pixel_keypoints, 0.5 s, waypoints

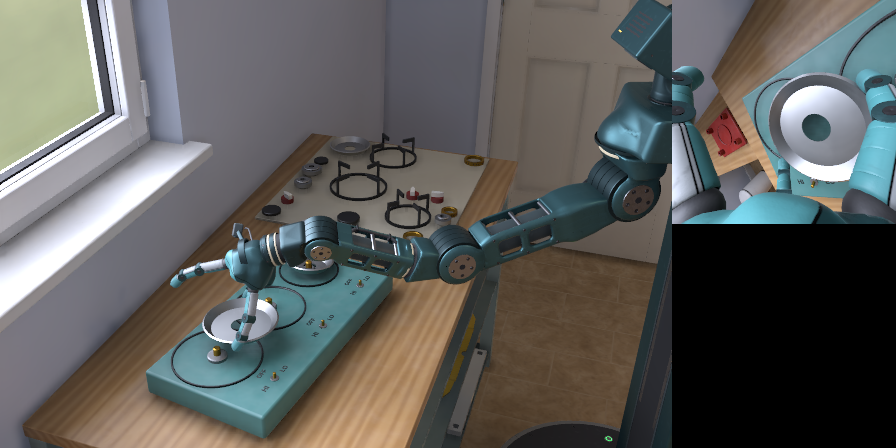R -215 158 1484, -55 72 42, 83 49 25, 148, tips 0 -97 145, 79 45 148, -79 45 148. Base. Camera 1004, -1 -87 -49

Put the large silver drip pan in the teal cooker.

R418555500t500500501i492496504m508496503 B558501526
